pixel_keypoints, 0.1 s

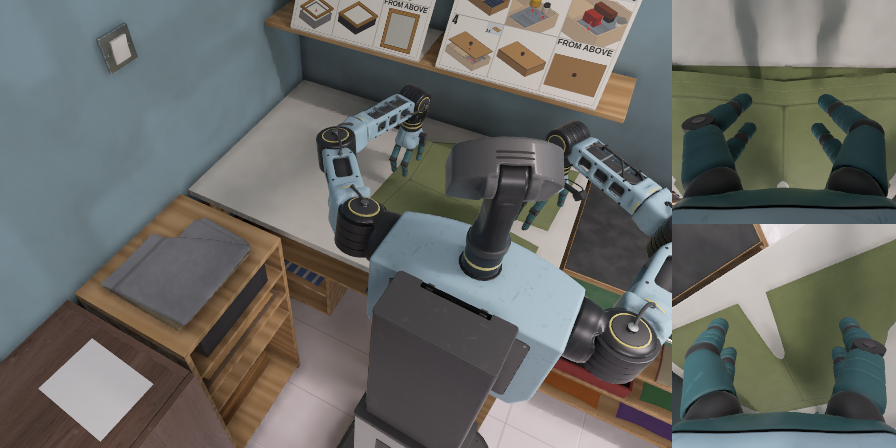R 503 -37 1242, 1 66 75, -82 44 -38, 112, tips 19 -66 131, 19 66 131, -19 66 131, -19 -66 131. L 211 -186 1493, 1 66 75, 57 -63 54, 68, tips 19 43 131, 19 -41 131, -19 -41 131, -19 41 131. Base. Camera 1072, -2 -66 -75

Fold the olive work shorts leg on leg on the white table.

R712434540711465541685504534t500500500i500500500m500500500r500500500 L573362504575398502563420505t500495500i500507500m500507500r500493500
